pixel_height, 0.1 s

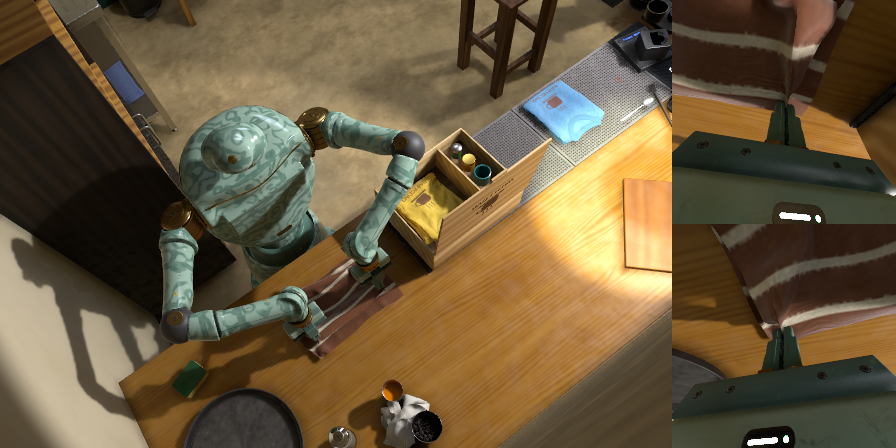R -300 1589 423, 13 98 -16, 80 -1 60, 3. L -108 1591 571, 16 97 -21, 80 0 59, 2. Base. Camera 1650, -13 89 44, 99 15 0

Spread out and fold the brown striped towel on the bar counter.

R317339049500500499502 L380287047499500499498 B500500500
